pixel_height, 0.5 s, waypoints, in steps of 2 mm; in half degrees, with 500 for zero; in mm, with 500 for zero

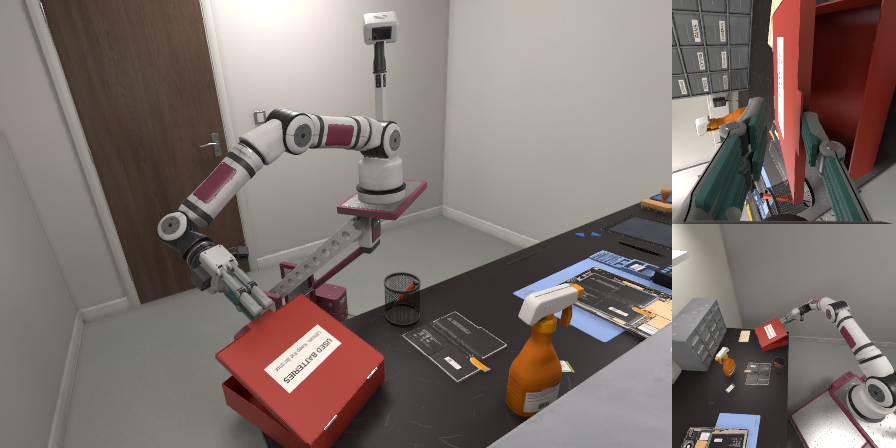R -184 409 588, 70 47 -54, -37 88 29, 30. Camera 1413, -3 38 92, 100 8 0

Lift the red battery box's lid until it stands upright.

R268276547514505510499
